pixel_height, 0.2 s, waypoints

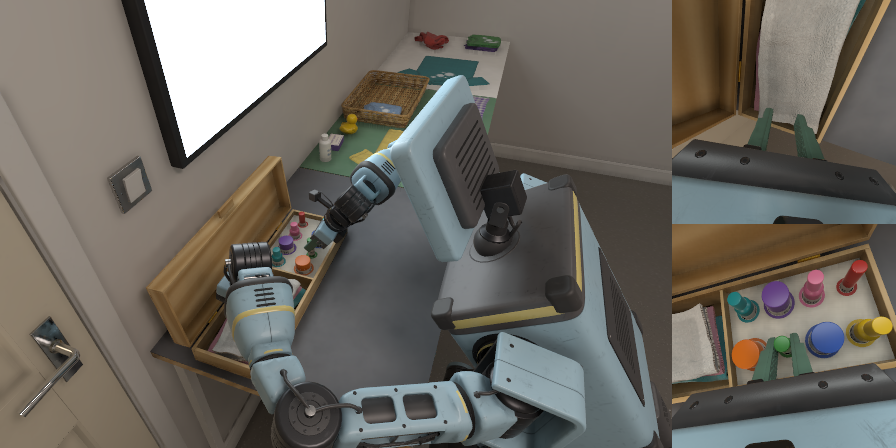R -83 829 904, -55 81 20, 35 1 94, 18. L -217 783 607, -23 97 9, 91 25 -33, 31. Base. Camera 899, -1 64 77, 100 2 0

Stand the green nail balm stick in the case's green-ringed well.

R310244065500500500496 L242320116 B500500500
